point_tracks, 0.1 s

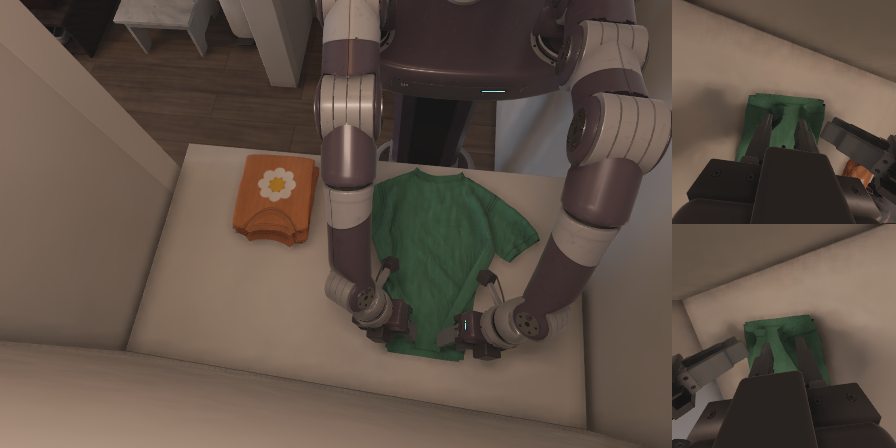R 130 213 814, 48 50 72, -85 5 53, 34. L 226 228 802, -36 41 84, -93 -24 -28, 34. Base. Camera 916, -9 -34 -94
0: (375.8, 309.8, 0.728)
1: (413.5, 332.2, 0.800)
2: (388.1, 329.9, 0.828)
10: (493.2, 327.7, 0.702)
11: (439.3, 337.7, 0.795)
12: (462.8, 342.3, 0.810)
base: (0.000, 0.000, 0.000)

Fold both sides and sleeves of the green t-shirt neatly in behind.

0: (373.3, 304.6, 0.715)
1: (409.0, 326.4, 0.793)
2: (382.9, 324.0, 0.819)
10: (498.6, 322.9, 0.688)
11: (445.5, 333.5, 0.784)
12: (470.0, 338.0, 0.797)
